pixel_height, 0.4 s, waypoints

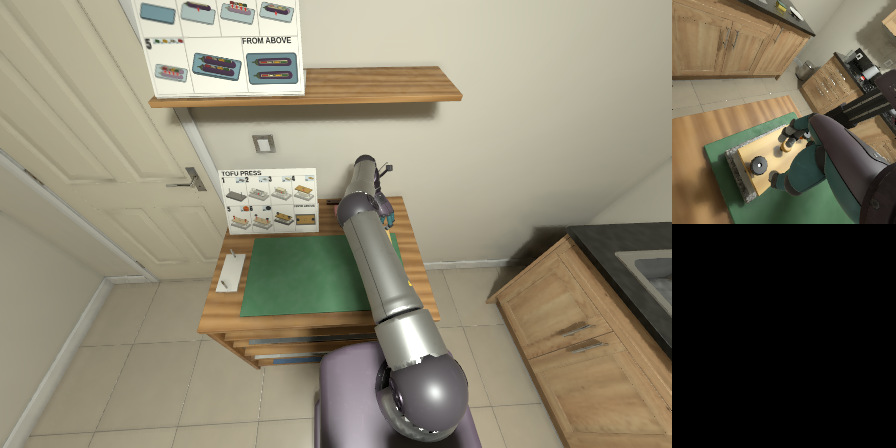R 183 750 631, 0 100 1, 58 1 -81, 46, tips 15 17 124, 24 77 126, 6 77 125, -10 40 66, -21 40 59. Base. Camera 934, 0 77 63, 100 0 0

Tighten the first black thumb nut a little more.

R383216228499500500501t499500500i500500500m500500500r500500500l500500500 B500500500
